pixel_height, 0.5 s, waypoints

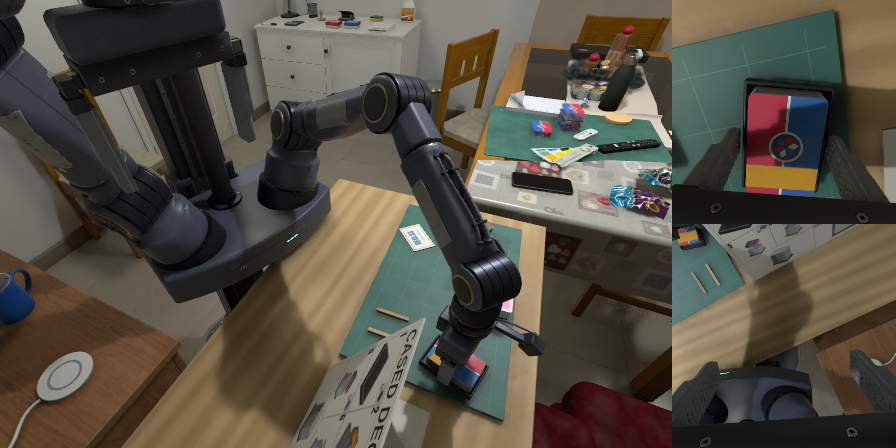R -145 159 290, 0 100 0, -74 0 -67, 110. L 186 611 304, 0 100 0, -67 -1 -74, 72. Base. Camera 647, -3 67 75, 100 5 0

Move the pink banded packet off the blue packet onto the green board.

R189149488 L463340077500515500538 B500500500
